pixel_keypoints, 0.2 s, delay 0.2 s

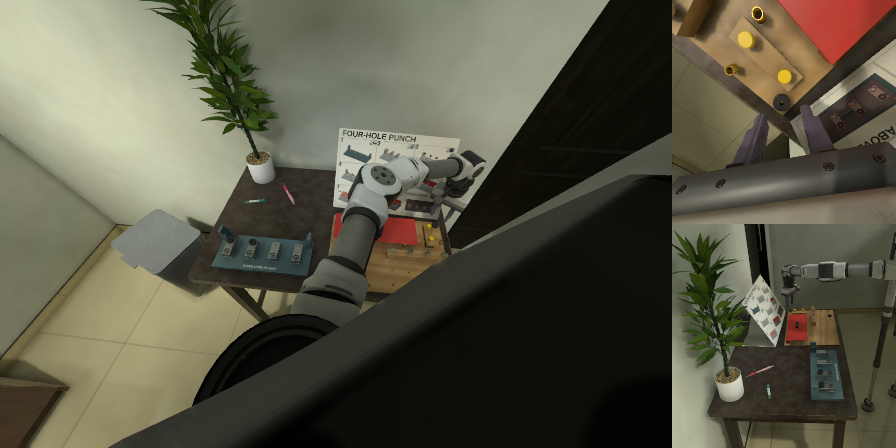R 377 -32 815, 0 61 79, -77 -51 39, 40. Camera 703, 0 -60 -80

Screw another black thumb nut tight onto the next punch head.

R613462534607501532592489530
